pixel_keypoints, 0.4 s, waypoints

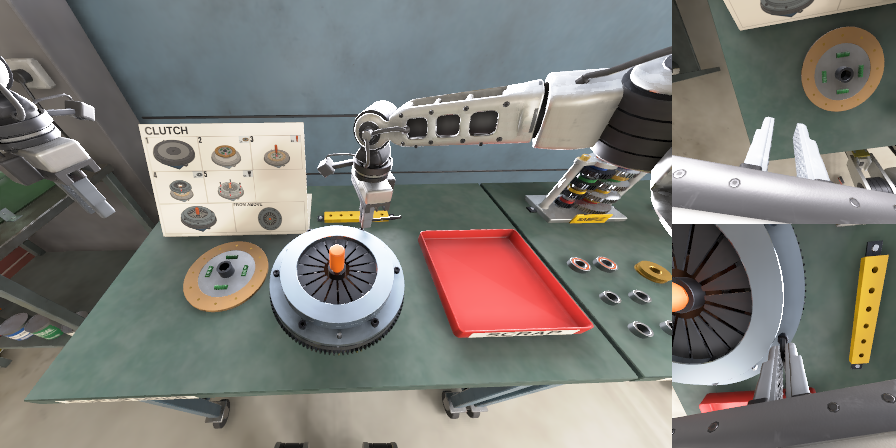R 66 -8 503, 0 71 70, -18 -69 70, 5. L -419 -29 393, 0 71 70, 94 24 -25, 24. Base. Head 0 45. Camera 490, 0 -71 -71

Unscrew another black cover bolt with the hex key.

R532422508530493518523489495 L197375500 B500500500
